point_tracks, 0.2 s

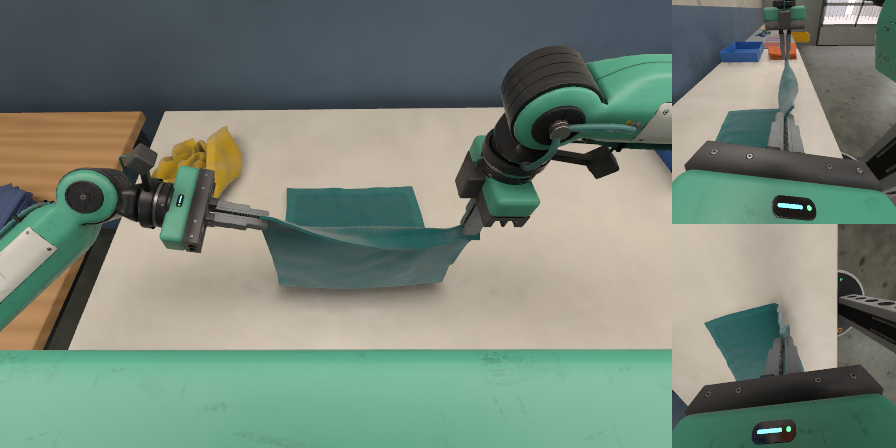R 199 0 477, 0 57 82, -1 82 -57, 4. L -112 -6 479, 96 16 24, -5 92 -38, 3. Base. Head 0 57. Camera 667, 0 -54 -84
0: (505.3, 164.8, 0.378)
1: (468.0, 216.4, 0.484)
2: (471.7, 229.8, 0.470)
10: (171.3, 205.3, 0.450)
11: (257.8, 226.2, 0.474)
12: (260.0, 212.0, 0.483)
base: (0.000, 0.000, 0.000)
head: (-0.002, 1.000)

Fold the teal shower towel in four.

0: (500.0, 184.3, 0.390)
1: (465.5, 233.3, 0.493)
2: (468.6, 244.4, 0.481)
10: (175.1, 223.0, 0.460)
11: (259.4, 243.6, 0.485)
12: (261.8, 228.0, 0.495)
